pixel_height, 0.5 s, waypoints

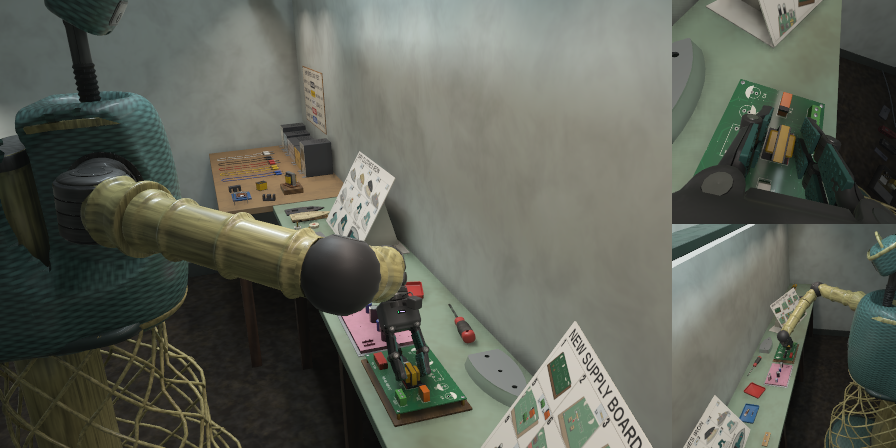R 110 717 1065, 15 78 -61, -97 0 -24, 39. Camera 778, -2 34 94, 100 7 0

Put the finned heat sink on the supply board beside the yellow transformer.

R411355090500498500500
